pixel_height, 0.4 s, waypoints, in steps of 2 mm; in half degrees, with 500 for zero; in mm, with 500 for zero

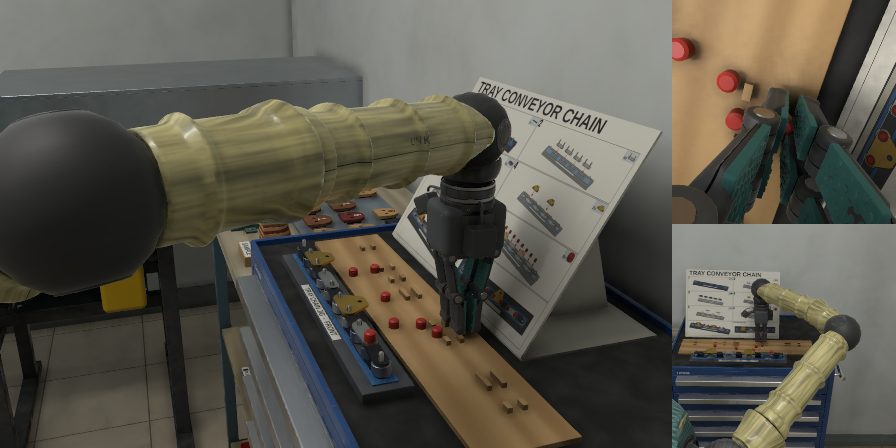R 151 408 770, 0 100 0, 96 0 28, 7. Camera 1400, 0 35 94, 100 1 0

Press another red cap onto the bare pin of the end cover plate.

R439284517500500500493
